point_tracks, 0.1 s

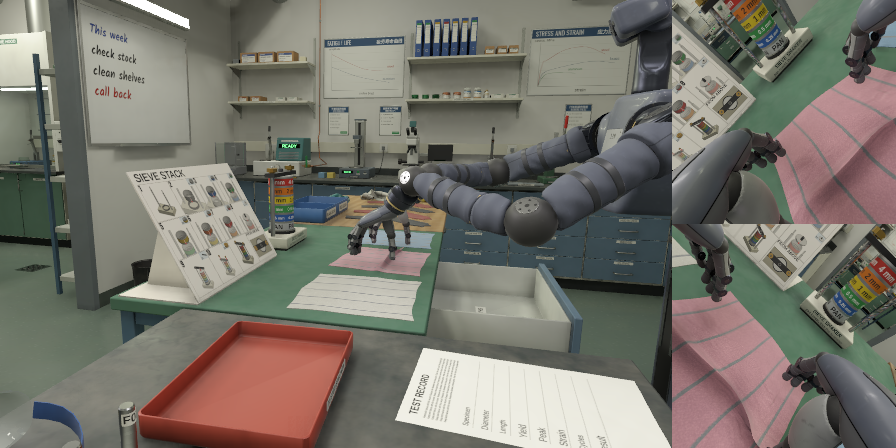R 165 47 1379, -3 98 18, -99 -4 10, 85, tips 15 -3 125, 21 97 125, 4 97 126, -13 97 121, -28 98 106. L 101 74 1204, -3 98 19, 87 12 -49, 85, tips 15 3 124, 21 -97 125, 4 -97 125, -12 -97 121, -28 -96 106. Base. Camera 1150, 1 -98 -18
0: (391.8, 198.9, 1.358)
1: (407.5, 239.4, 1.374)
2: (372.4, 237.7, 1.385)
3: (0.015, -0.003, 0.125)
4: (0.021, 0.097, 0.125)
5: (0.004, 0.097, 0.126)
6: (-0.013, 0.097, 0.121)
7: (-0.028, 0.098, 0.106)
10: (375.3, 206.0, 1.182)
11: (391.9, 254.2, 1.178)
12: (355.6, 248.3, 1.230)
13: (0.015, 0.003, 0.124)
14: (0.021, -0.097, 0.125)
15: (0.004, -0.097, 0.125)
16: (-0.012, -0.097, 0.121)
17: (-0.028, -0.096, 0.106)
base: (0.000, 0.000, 0.000)

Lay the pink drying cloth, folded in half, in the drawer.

0: (392.7, 200.0, 1.359)
1: (408.2, 240.5, 1.375)
2: (373.2, 238.7, 1.386)
4: (0.021, 0.098, 0.125)
6: (-0.013, 0.097, 0.122)
7: (-0.027, 0.097, 0.106)
10: (375.8, 207.4, 1.183)
11: (392.2, 255.6, 1.180)
12: (356.0, 249.6, 1.232)
15: (0.004, -0.096, 0.125)
16: (-0.012, -0.097, 0.122)
17: (-0.028, -0.097, 0.106)
